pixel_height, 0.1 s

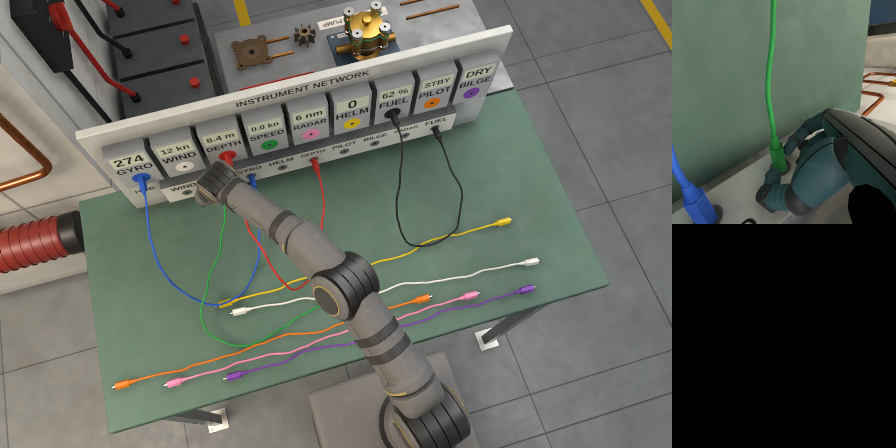R -263 1104 524, 20 72 67, -81 50 -29, 13, tips 17 21 90, 15 57 92, 5 37 55. Base. Camera 1181, -1 93 37, 100 1 0

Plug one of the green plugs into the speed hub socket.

R214184095500500500502t498500500i499503499m500500505 B500500500
